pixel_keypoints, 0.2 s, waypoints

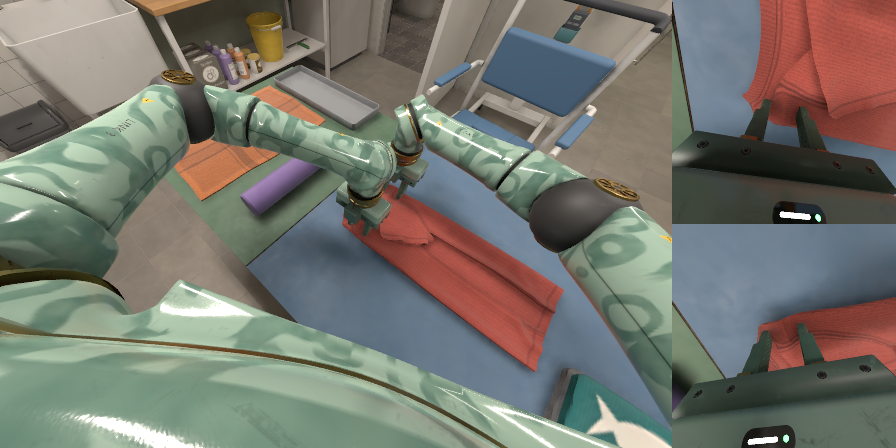R 155 -94 615, 1 51 86, 76 56 -33, 36. L 57 3 559, 1 49 87, 76 57 -33, 36. Base. Camera 1302, 0 -50 -87

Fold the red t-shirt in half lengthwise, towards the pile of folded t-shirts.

R567400504549443501563457506 L528459505530510506515494502 B500500500
